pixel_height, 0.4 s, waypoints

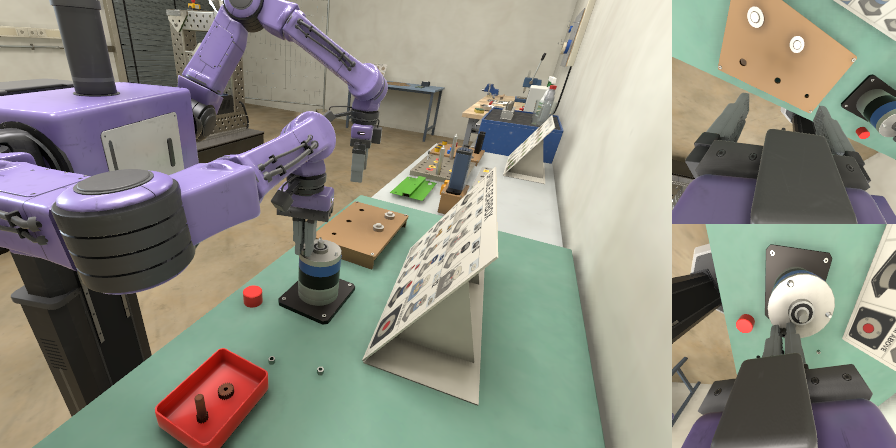R -38 354 576, 0 100 0, 98 0 -19, 9. L 79 291 867, 0 100 0, -17 0 -98, 94. Base. Camera 488, 3 46 89, 100 -7 0

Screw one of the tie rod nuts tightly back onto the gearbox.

R304246134500548500491 L358170197 B500500500
